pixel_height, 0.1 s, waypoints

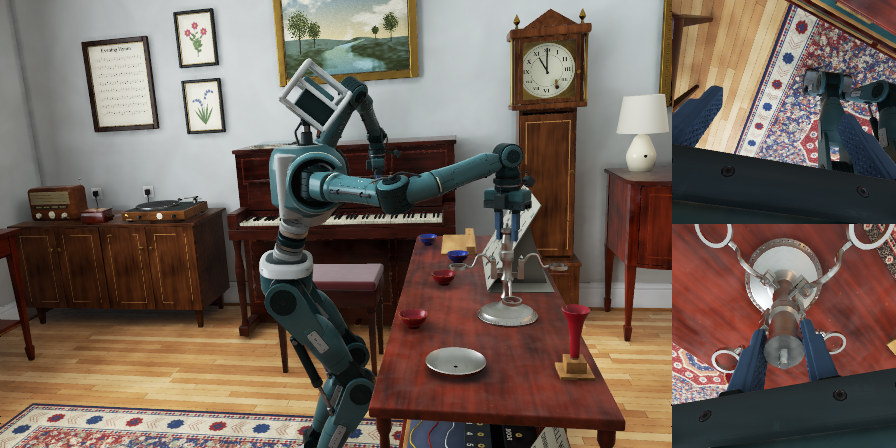R 424 368 1445, -1 100 -1, 73 0 -69, 31. L 150 348 2269, 0 100 -1, -1 -1 -100, 110. Base. Camera 592, -1 21 98, 100 6 0

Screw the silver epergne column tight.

R506234225499545499470 L378187244500499500500 B500500500
